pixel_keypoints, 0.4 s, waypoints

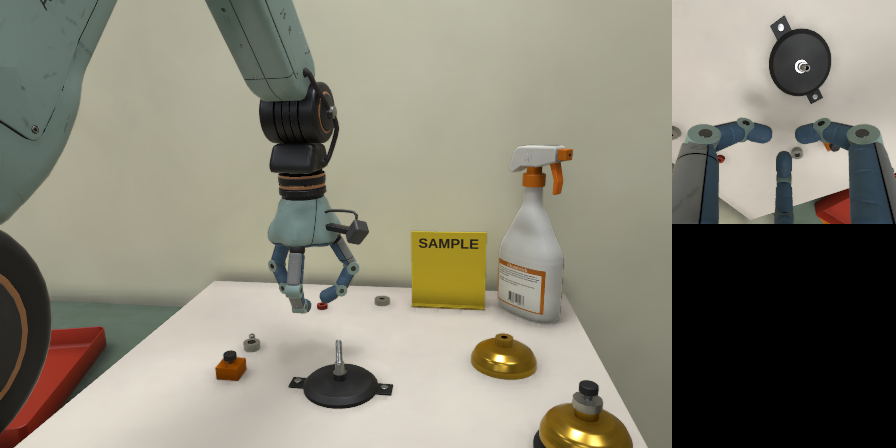R -36 108 709, 4 97 26, -95 12 -28, 28, tips 0 -23 132, 19 11 132, -19 11 132. Base. Camera 362, -4 -97 -25

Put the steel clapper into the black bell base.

R410531579432640590402659562t500498500i503502500m497502500 B500500500
